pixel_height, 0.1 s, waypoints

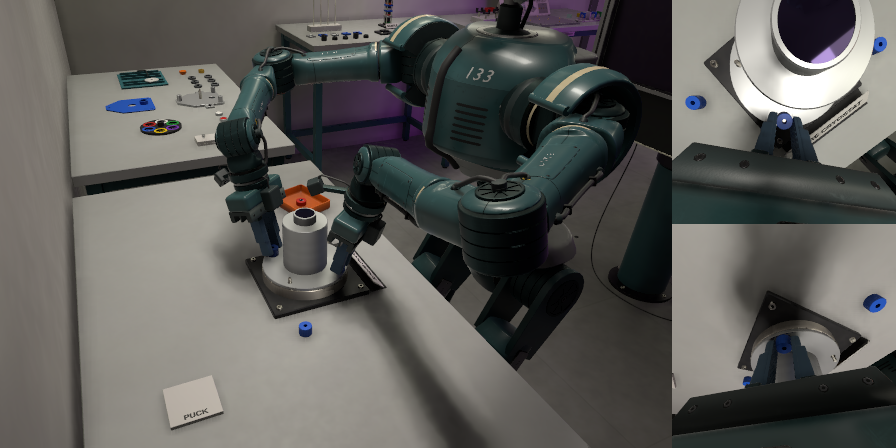R -108 537 823, 25 96 -13, 45 1 89, 21. L 21 538 773, -25 96 13, 45 0 89, 20. Base. Camera 593, 1 51 86, 100 -2 0

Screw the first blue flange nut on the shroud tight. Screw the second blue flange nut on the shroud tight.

R271244056500551499479 L339262053501550500480 B500500500
